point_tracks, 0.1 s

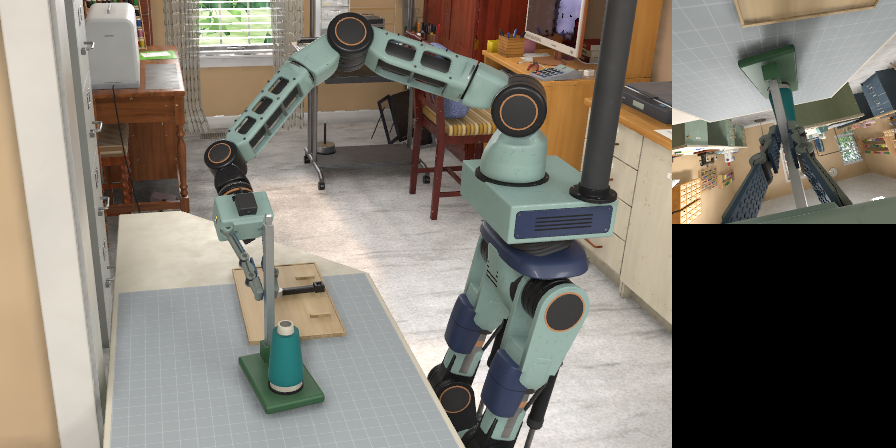R -120 104 1388, 31 78 -55, 93 -12 34, 13. Base. Camera 791, 2 -92 -39
0: (246.0, 229.2, 1.454)
1: (254.1, 286.4, 1.383)
2: (273.0, 283.5, 1.394)
base: (0.000, 0.000, 0.000)

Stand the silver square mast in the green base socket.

0: (246.0, 229.1, 1.454)
1: (247.4, 287.4, 1.379)
2: (279.5, 282.4, 1.398)
